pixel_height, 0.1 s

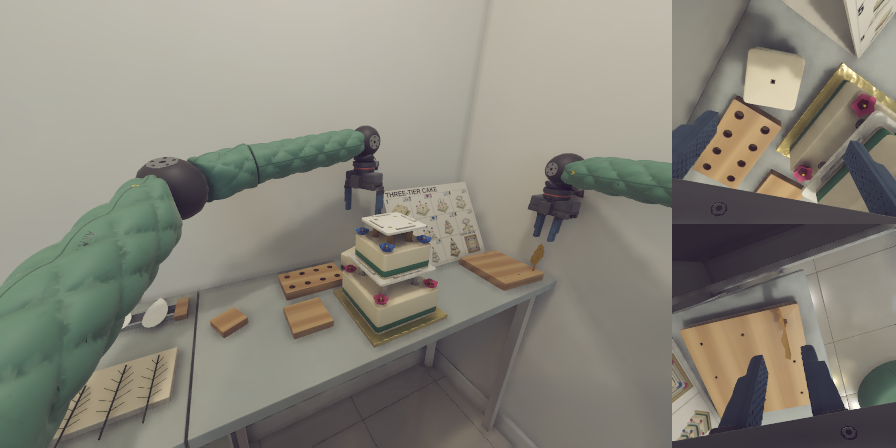R 659 313 728, 0 100 0, 34 0 -94, 30. L 84 237 764, 0 100 -1, 71 0 -70, 110. Base. Head 4 20. Camera 467, 0 35 94, 100 0 0

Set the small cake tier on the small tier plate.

R543234154 L359223177501497500500 B500500500
